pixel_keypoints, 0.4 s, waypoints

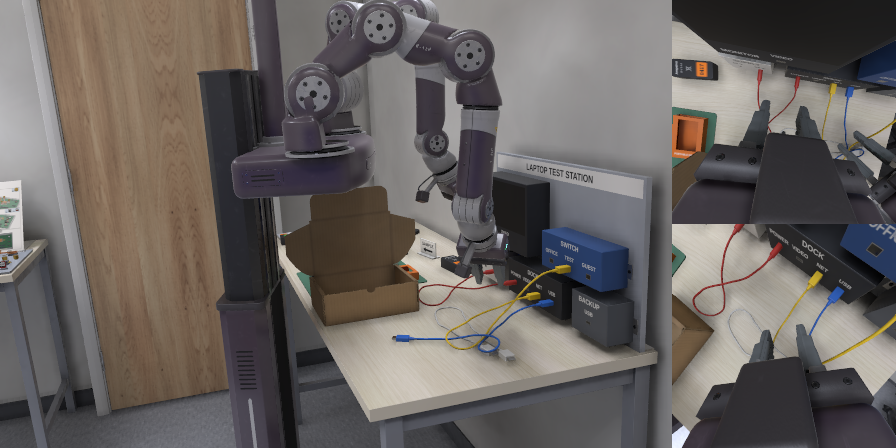R 330 114 1277, 33 66 68, 88 4 -47, 35. L 331 -8 1429, 51 80 31, 24 21 -95, 39. Base. Camera 540, -7 -97 -22

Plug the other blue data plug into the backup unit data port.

R634529489614583487643581505 L614432500
